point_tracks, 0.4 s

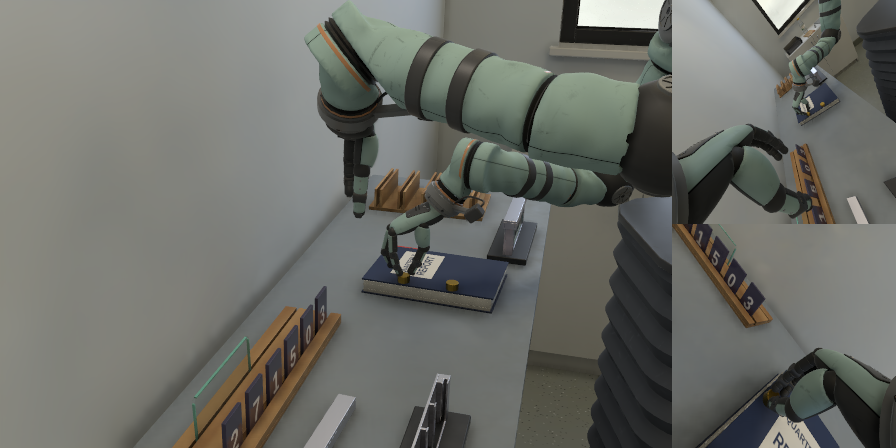R 112 72 1286, -3 93 35, -99 -7 9, 7, tips 13 30 104, 18 48 106, 4 51 106. L 25 -31 892, -1 93 36, 1 36 -93, 55, tips 12 -5 104, 18 -73 105, 4 -73 105. Base. Camera 571, 1 -94 -35
0: (409.2, 197.0, 1.244)
1: (412.7, 267.8, 1.285)
2: (395.8, 266.6, 1.287)
3: (0.013, 0.030, 0.104)
4: (0.018, 0.048, 0.106)
5: (0.004, 0.051, 0.106)
10: (359.3, 89.4, 0.850)
11: (358.6, 207.0, 0.857)
12: (356.0, 185.2, 0.928)
13: (0.012, -0.005, 0.104)
14: (0.018, -0.073, 0.105)
15: (0.004, -0.073, 0.105)
base: (0.000, 0.000, 0.000)

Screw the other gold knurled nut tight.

0: (405.6, 196.1, 1.243)
1: (412.8, 266.9, 1.284)
2: (392.4, 265.8, 1.287)
3: (0.012, 0.030, 0.104)
4: (0.019, 0.065, 0.107)
5: (0.004, 0.041, 0.101)
10: (353.5, 91.9, 0.851)
11: (353.3, 209.2, 0.859)
12: (351.1, 187.3, 0.929)
13: (0.012, -0.005, 0.105)
15: (0.004, -0.074, 0.105)
